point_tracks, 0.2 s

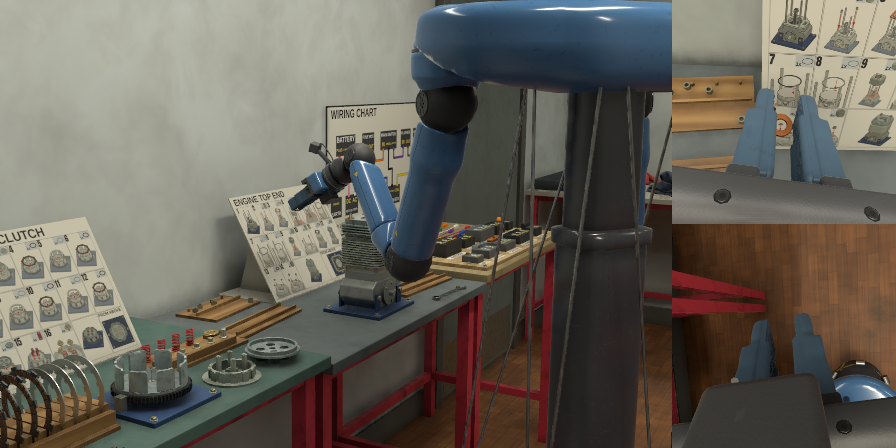R 653 65 2187, 7 76 65, 89 25 -39, 17. L -97 -52 2143, -69 46 57, 61 -6 79, 17. Base. Camera 1349, 0 -99 -17
0: (596.1, 212.2, 2.110)
1: (582.7, 246.3, 2.194)
2: (597.4, 250.1, 2.180)
10: (328.9, 179.1, 2.075)
11: (301.0, 202.1, 2.157)
12: (291.6, 202.7, 2.128)
base: (0.000, 0.000, 0.000)

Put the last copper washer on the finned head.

0: (596.2, 212.2, 2.110)
1: (582.7, 246.3, 2.194)
2: (597.4, 250.1, 2.180)
10: (349.6, 169.7, 2.067)
11: (320.1, 193.0, 2.147)
12: (312.7, 193.2, 2.125)
